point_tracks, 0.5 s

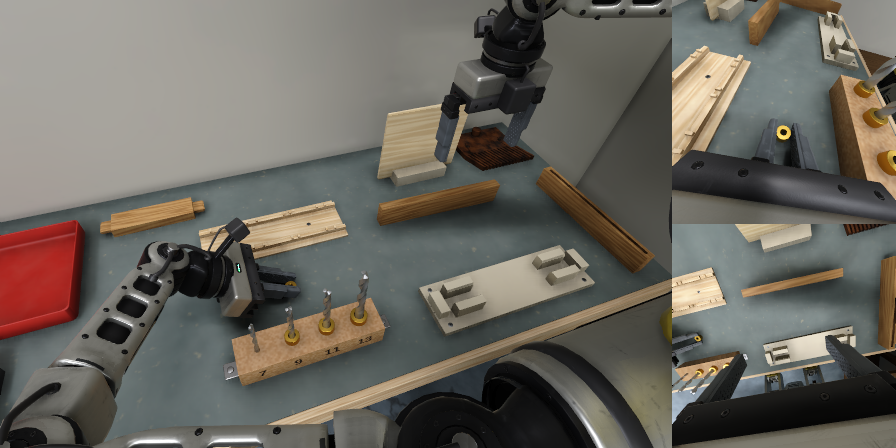R 208 -117 574, -2 67 74, 94 -23 24, 110. L -78 103 663, 76 20 62, 33 71 -63, 19. Base. Camera 577, 3 -67 -74
0: (505.2, 63.2, 0.485)
1: (438.0, 151.3, 0.558)
2: (513.8, 135.1, 0.590)
10: (222.1, 275.7, 0.588)
11: (291.7, 293.1, 0.651)
12: (285.8, 274.6, 0.675)
base: (0.000, 0.000, 0.000)

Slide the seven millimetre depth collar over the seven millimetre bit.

0: (505.3, 63.2, 0.485)
1: (438.0, 151.4, 0.558)
2: (513.9, 135.1, 0.590)
10: (209.1, 265.1, 0.547)
11: (283.7, 280.7, 0.613)
12: (280.7, 270.5, 0.626)
